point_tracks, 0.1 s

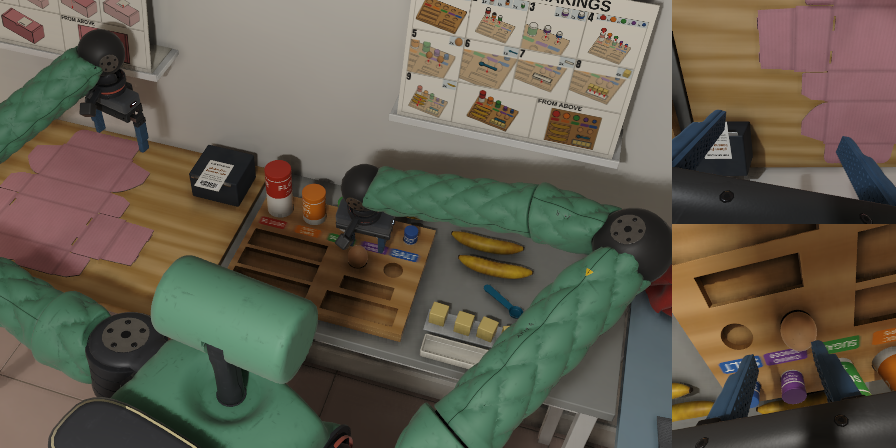R 64 40 1685, 5 52 85, -95 -23 19, 54. L -452 -187 1699, -1 68 73, -85 -39 35, 110. Camera 1359, 1 -68 -73
0: (364.3, 211.5, 1.583)
1: (382.4, 246.1, 1.678)
2: (348.6, 238.0, 1.692)
10: (109.4, 88.6, 1.612)
11: (97.5, 123.9, 1.722)
12: (144.3, 145.3, 1.676)

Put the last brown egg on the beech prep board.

0: (384.1, 210.7, 1.573)
1: (402.9, 245.2, 1.669)
2: (364.3, 236.6, 1.683)
10: (109.8, 88.5, 1.612)
11: (97.8, 123.8, 1.722)
12: (144.7, 145.2, 1.677)
